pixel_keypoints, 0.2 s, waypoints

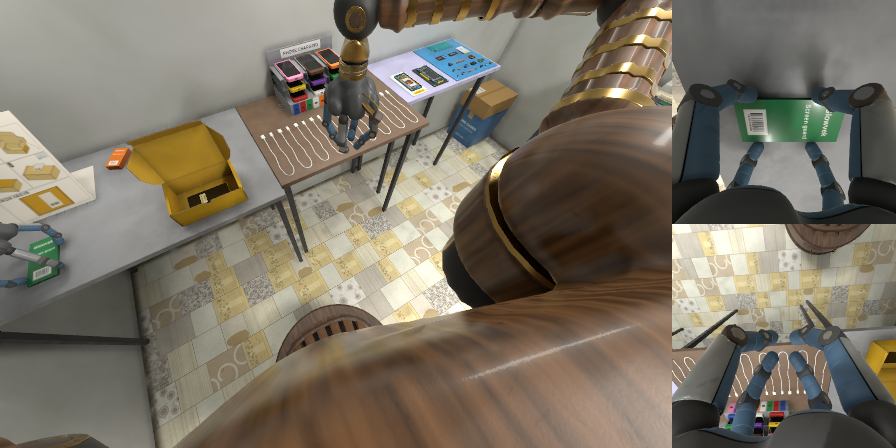R 35 -235 637, -1 49 87, -95 -28 15, 30, tips 0 -25 179, 25 0 179, 0 25 179, -25 0 179. L -913 110 688, -1 48 88, -97 -22 11, 107, tips 0 64 179, 64 1 178, -1 -63 178, -65 0 179. Base. Head -26 61. Camera 1496, 0 -48 -87

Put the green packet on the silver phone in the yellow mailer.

R514315501521379500502372502t500500500i500500500m500500500r500500500 L156545479193560482224573482t500496500i495498499m502505500r506501499 B500500500
